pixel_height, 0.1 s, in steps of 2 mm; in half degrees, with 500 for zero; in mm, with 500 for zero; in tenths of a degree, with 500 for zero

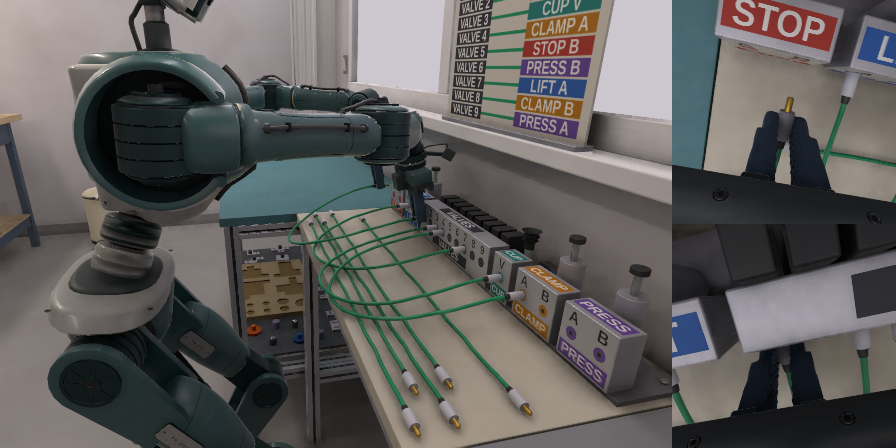R 192 326 951, 20 98 5, 22 0 -97, 12. L 113 287 1103, 21 98 4, 22 -1 -98, 12. Base. Camera 1184, 0 34 94, 100 0 0

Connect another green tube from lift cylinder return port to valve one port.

R417215429500500499488 L378182448500500500488 B500500500
